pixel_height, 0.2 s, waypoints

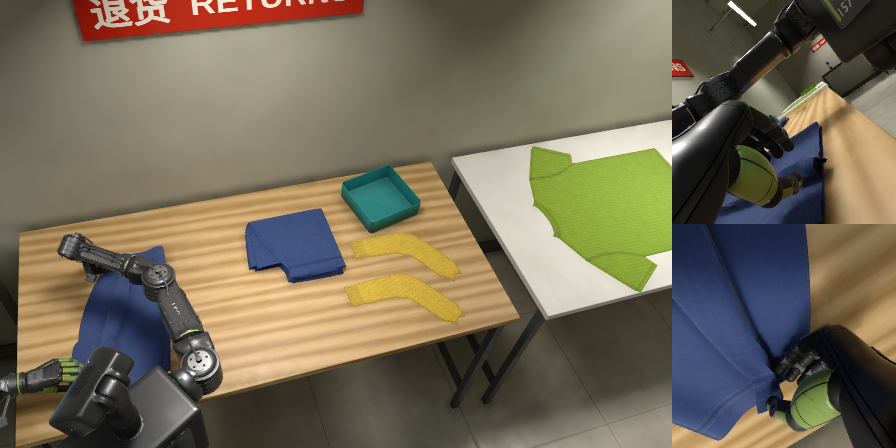R -593 1628 1158, 63 50 59, -56 82 -10, 25, tips 15 27 124, 21 67 125, 4 67 125, -12 67 122, -28 69 109. L -595 1622 727, 68 70 22, -67 71 -21, 25, tips 15 -27 124, 21 -67 126, 4 -67 125, -13 -67 121, -28 -69 109. Base. Camera 1673, 6 77 64, 100 -8 0

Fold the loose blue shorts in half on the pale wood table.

R114260046500499502502t500498500i500501500m500500500r500501500l500501500 L075384052500500500501t500501500i500499500m500498500r500499500l500499500 B500500500
